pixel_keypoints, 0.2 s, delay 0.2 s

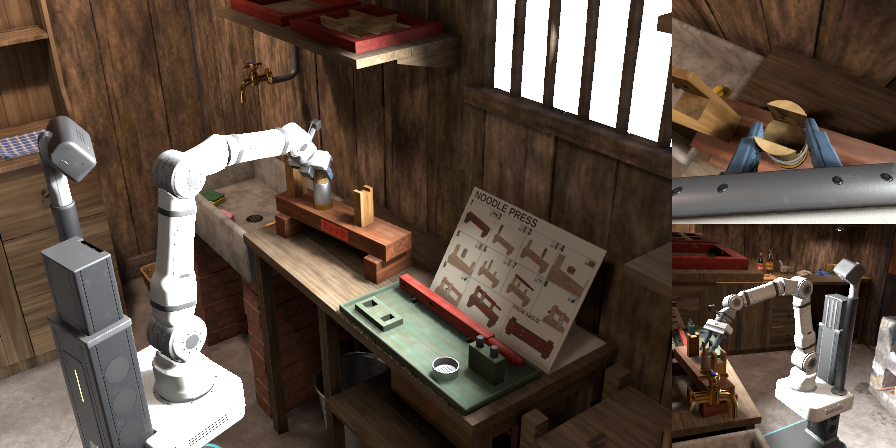R -42 -142 2226, 30 34 89, 92 16 -37, 43. Camera 1129, -5 -88 -47

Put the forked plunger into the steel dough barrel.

R470400501472423502496429499
